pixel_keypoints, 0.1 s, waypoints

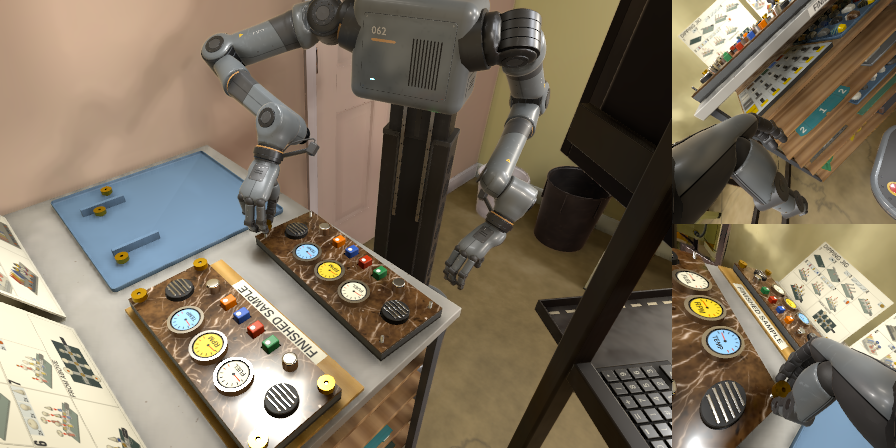R -157 -1 978, -2 80 59, -39 54 -75, 18, tips 15 26 123, 25 62 124, 6 61 125, -14 43 56. L 322 116 1106, -2 80 60, 83 -32 45, 80, tips 17 2 123, 28 -94 124, 6 -95 125, -17 -96 121. Base. Camera 1533, 1 -80 -60

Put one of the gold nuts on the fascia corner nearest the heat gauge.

R424433505431498499425507509t502519494i499490497m500492496r500500500 L636510500639556499613577502t500500500i500500500m500501500r500500500 B500500500
